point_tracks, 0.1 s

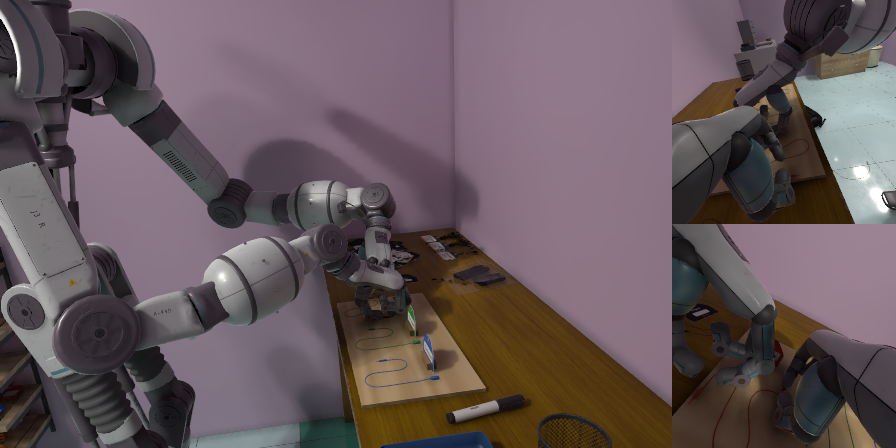R 118 218 1081, 16 91 39, 99 -17 0, 1, tips 24 41 134, 27 71 136, 8 55 81. L 69 173 1172, -26 95 14, -28 -21 94, 5, tips 24 -40 133, 27 -75 135, 9 -54 89. Base. Camera 535, -8 -96 -28
0: (380.0, 272.3, 1.034)
1: (381.6, 318.2, 1.081)
2: (390.7, 316.6, 1.081)
3: (0.024, 0.041, 0.134)
4: (0.027, 0.071, 0.136)
5: (0.008, 0.055, 0.081)
10: (375.8, 246.8, 1.155)
11: (360.9, 290.6, 1.183)
12: (364.1, 294.0, 1.160)
13: (0.024, -0.040, 0.133)
14: (0.027, -0.075, 0.135)
15: (0.009, -0.054, 0.089)
base: (0.000, 0.000, 0.000)

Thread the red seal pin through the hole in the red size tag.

0: (380.0, 272.6, 1.034)
1: (381.8, 318.4, 1.081)
2: (390.4, 316.9, 1.081)
3: (0.025, 0.045, 0.132)
4: (0.028, 0.066, 0.134)
5: (0.008, 0.055, 0.082)
10: (375.7, 246.9, 1.155)
11: (360.7, 290.6, 1.184)
12: (364.1, 294.2, 1.160)
14: (0.026, -0.077, 0.135)
15: (0.008, -0.054, 0.093)
